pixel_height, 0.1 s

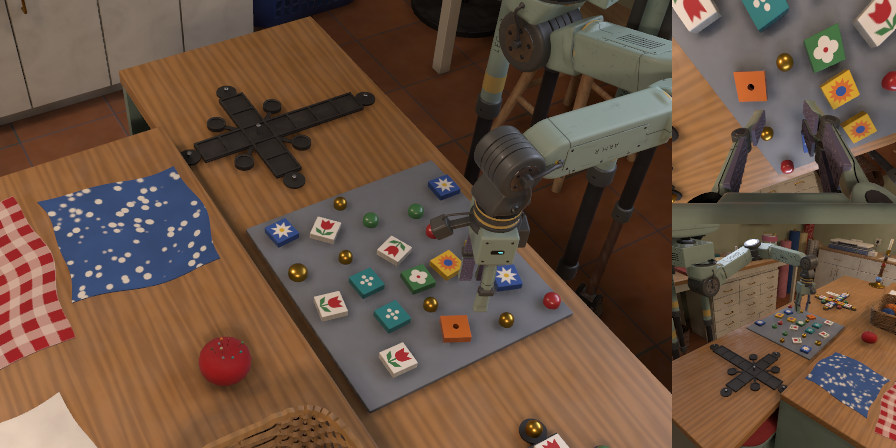R 257 997 831, 0 100 0, -4 0 100, 48. Camera 1054, 4 73 69, 100 -5 0

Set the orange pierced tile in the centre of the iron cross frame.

R469296058500498500500
